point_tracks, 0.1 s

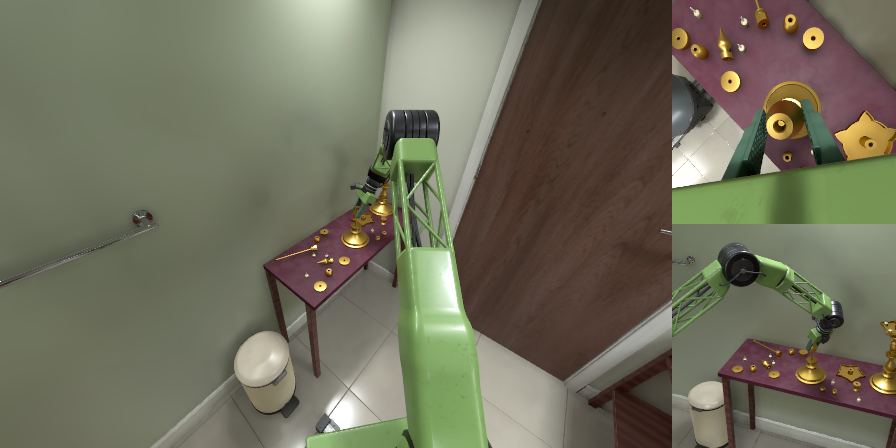R 96 -45 1174, -43 81 41, -30 -55 78, 42. Base. Head -9 35. Camera 1504, 0 -81 -58
0: (365.9, 193.2, 1.125)
1: (356.7, 217.2, 1.149)
2: (352.1, 210.7, 1.198)
base: (0.000, 0.000, 0.000)
head: (-0.150, 0.619)

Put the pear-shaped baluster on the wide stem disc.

0: (365.5, 198.3, 1.141)
1: (356.0, 221.4, 1.169)
2: (352.2, 215.8, 1.210)
head: (-0.148, 0.620)
